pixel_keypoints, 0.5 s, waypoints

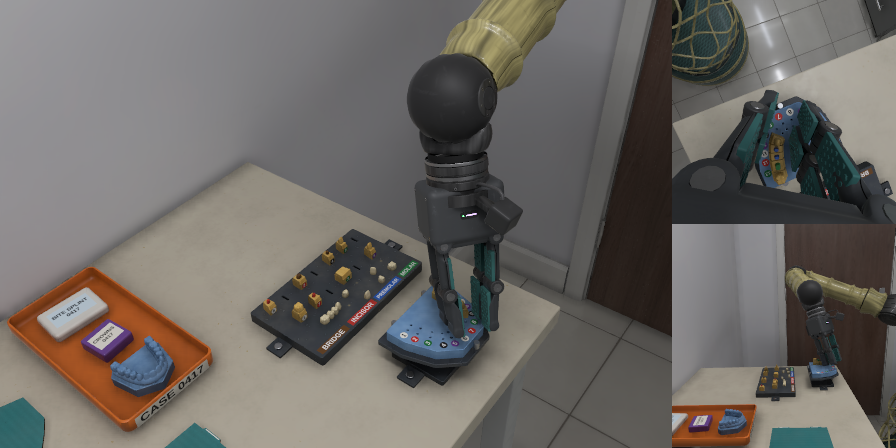R 144 94 748, 13 94 31, -98 18 -12, 25. Base. Camera 635, -6 -77 -63

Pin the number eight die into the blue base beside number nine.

R623453487648606487612617488 B500500500
